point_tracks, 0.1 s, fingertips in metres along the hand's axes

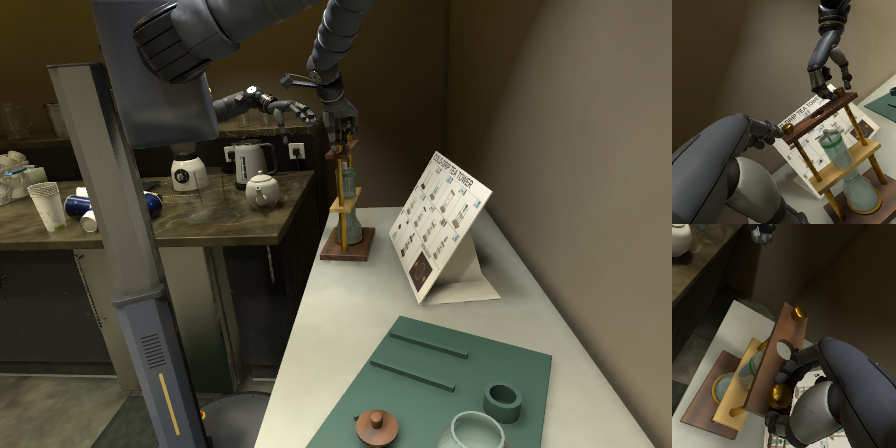R 3 -206 1054, 7 93 36, 31 -36 88, 31, tips 15 24 124, 23 69 125, 6 70 125, -10 40 66, -21 39 59. L -125 -297 1277, 45 89 -7, -71 40 58, 96, tips 15 12 123, 21 -106 124, 4 -106 125, -13 -107 122, -28 -104 102. Camera 1383, -7 -93 -37
0: (333.0, 97.5, 1.010)
1: (333.3, 146.9, 1.031)
2: (339.2, 143.1, 1.076)
3 thumb: (0.015, 0.024, 0.124)
4 index: (0.023, 0.069, 0.125)
5 middle: (0.006, 0.070, 0.125)
6 ring: (-0.010, 0.040, 0.066)
7 little: (-0.021, 0.039, 0.059)
10: (279.4, 97.5, 1.286)
11: (284.4, 139.6, 1.311)
12: (307.9, 120.1, 1.243)
13 thumb: (0.015, 0.012, 0.123)
14 index: (0.021, -0.106, 0.124)
15 middle: (0.004, -0.106, 0.125)
16 ring: (-0.013, -0.107, 0.122)
17 little: (-0.028, -0.104, 0.102)

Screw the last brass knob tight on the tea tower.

0: (333.4, 97.0, 1.011)
1: (335.7, 146.2, 1.032)
2: (337.1, 142.6, 1.079)
3 thumb: (0.015, 0.023, 0.124)
5 middle: (0.006, 0.069, 0.125)
7 little: (-0.021, 0.039, 0.060)
10: (279.4, 97.6, 1.287)
11: (284.3, 139.6, 1.312)
12: (307.8, 120.1, 1.245)
